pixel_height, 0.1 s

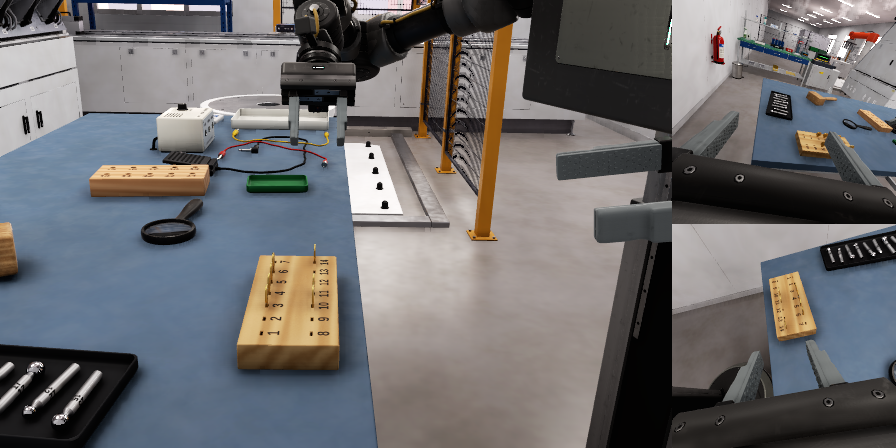R -23 188 887, 1 66 -75, -100 0 -1, 55. L 178 122 411, -98 17 13, 13 -4 99, 110. Camera 361, 1 34 94, 100 -2 0

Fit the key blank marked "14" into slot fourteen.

done
